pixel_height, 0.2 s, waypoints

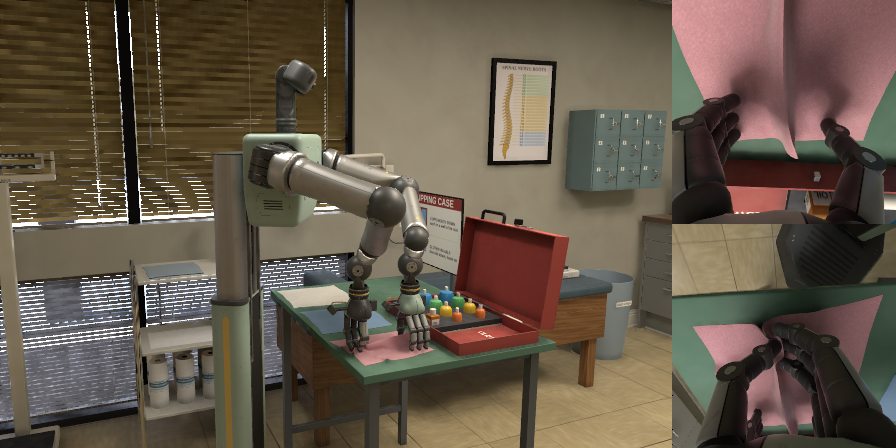R 65 610 1577, 0 100 0, -39 0 92, 0, tips 0 -12 146, 23 -3 145, 0 5 148, -23 -3 145. L 224 613 1640, 0 100 1, -37 -1 93, 96, tips 0 53 145, 23 -56 146, 0 -60 146, -23 -61 146. Base. Camera 631, 0 15 99, 100 0 0

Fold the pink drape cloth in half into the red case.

R357344021t500513494i500499500m500489496r500499500 L409338016501500500498t500501500i500492499m500505501r500503501 B500500500
